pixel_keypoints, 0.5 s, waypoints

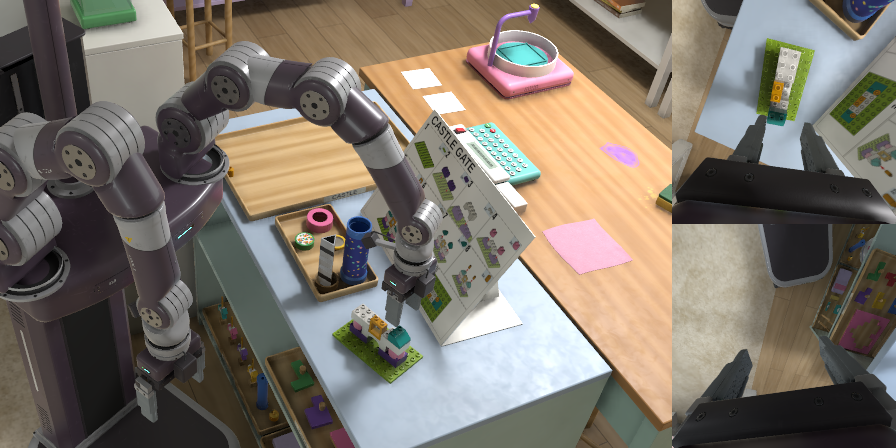R -269 278 1407, -8 73 68, 61 -50 61, 94. L 126 161 1596, -7 73 68, 69 -46 57, 49. Base. Camera 1325, 7 -73 -68

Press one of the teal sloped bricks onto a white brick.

R333679500312782500362717500 L566419555566475554556506550
